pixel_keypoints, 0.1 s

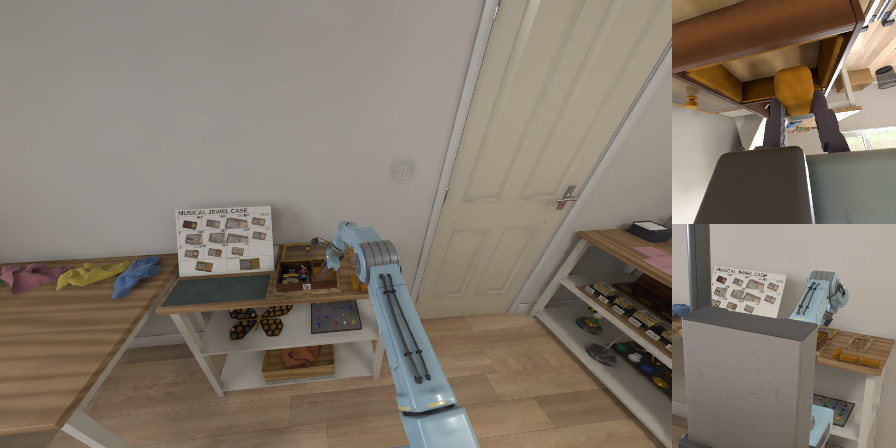R -50 179 953, -50 76 41, 10 52 -85, 27. Base. Camera 1534, 0 -85 -52

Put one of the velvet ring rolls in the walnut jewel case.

R501531502487558496488566508
